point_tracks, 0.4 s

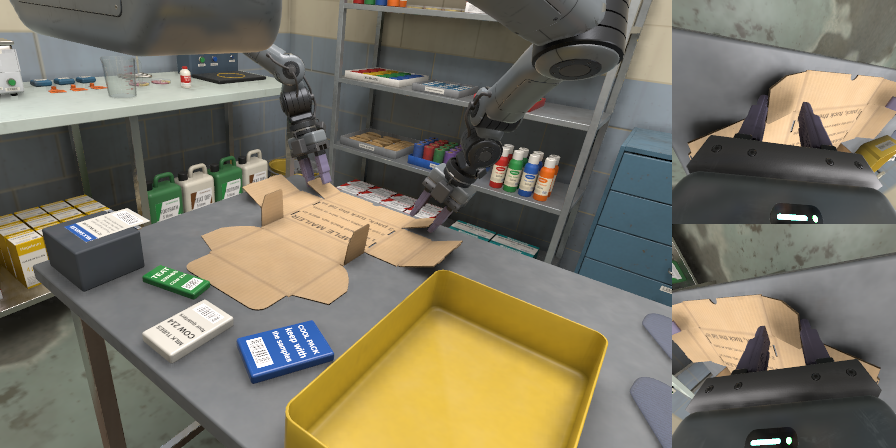R 201 -13 994, -40 68 62, 69 67 -28, 44. L -46 -114 1155, 27 95 18, 75 -8 -66, 44. Base. Camera 451, 7 -89 -45
0: (454.5, 178.1, 0.920)
1: (413.6, 208.0, 1.003)
2: (434.8, 226.9, 0.985)
10: (304.6, 134.3, 1.133)
11: (326.4, 177.5, 1.134)
12: (308.7, 181.1, 1.176)
base: (0.000, 0.000, 0.000)

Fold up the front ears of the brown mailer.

0: (440.7, 160.0, 0.926)
1: (401.1, 191.3, 1.009)
2: (422.0, 209.7, 0.991)
10: (316.3, 126.2, 1.100)
11: (338.7, 170.7, 1.101)
12: (320.2, 174.7, 1.143)
